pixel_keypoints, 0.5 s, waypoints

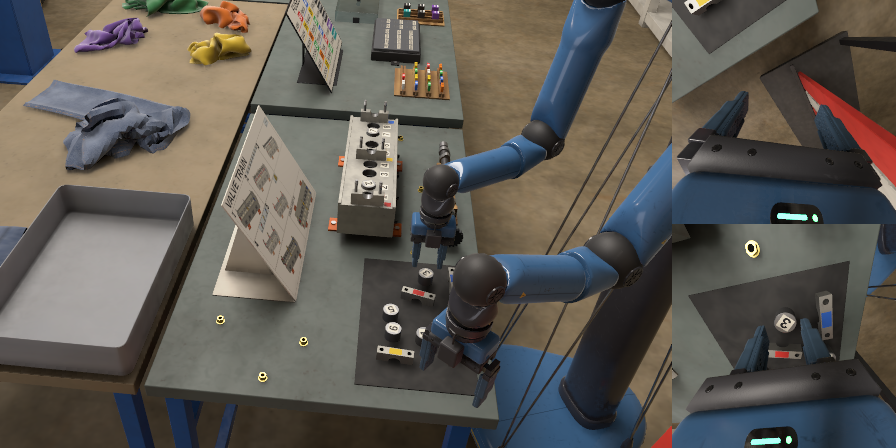R 212 85 1485, -4 77 63, 100 8 -5, 46. L 192 253 1048, -5 78 62, 74 45 -50, 94. Base. Camera 1057, 4 -78 -63

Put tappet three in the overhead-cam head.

R596510515575567513603571513 L628654500 B500500500
